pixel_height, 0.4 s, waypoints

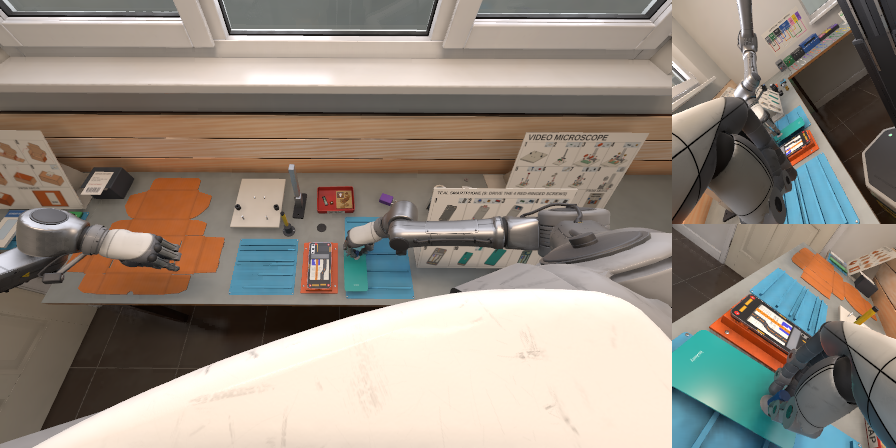R 74 787 338, -3 100 -2, -100 -3 0, 4, tips 17 39 133, 25 59 135, 7 59 134, -11 40 67. L -409 597 218, 30 95 0, -95 30 0, 0, tips 23 -48 87, 19 -50 134, 6 -47 80, -11 -44 71. Base. Head -18 60. Camera 837, 0 87 50, 100 0 0

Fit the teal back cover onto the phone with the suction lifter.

R356250067500500500496t503515495i498492497m499493496r500501499 L173266240t500500500i499499500m500500500r500500500 B500500500 E501500
